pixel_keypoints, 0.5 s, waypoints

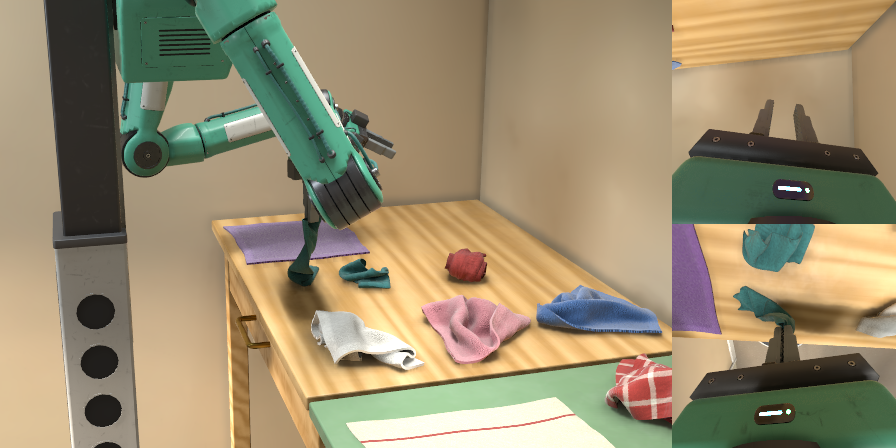R -47 -17 1909, 0 96 28, 50 24 -83, 2. L 117 -168 2209, 87 39 32, -9 -51 86, 30. Base. Camera 846, 0 -95 -30

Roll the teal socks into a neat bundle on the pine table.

R478403490474491491481496488 L505354500 B500500500
